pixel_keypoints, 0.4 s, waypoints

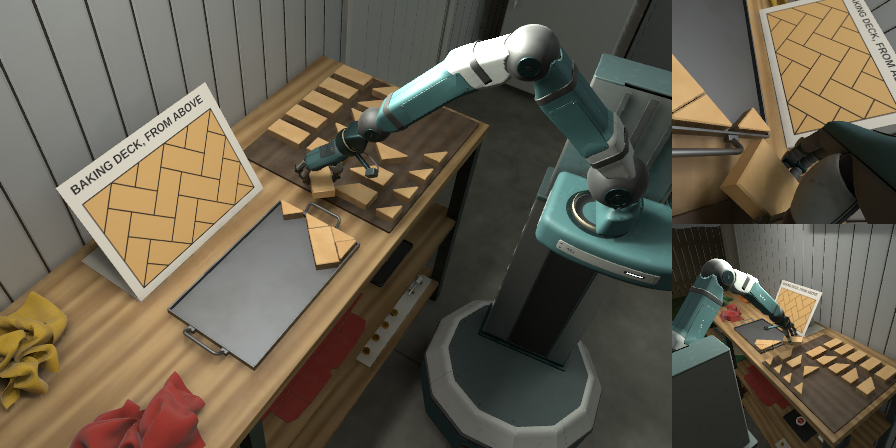R -38 -112 1474, -6 41 91, -100 4 -8, 48, tips 16 15 124, 21 77 126, 4 79 125. Base. Camera 1114, 3 -65 -76

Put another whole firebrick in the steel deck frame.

R485393500494430499473430500t501525495i500482496m500492498 B525500500
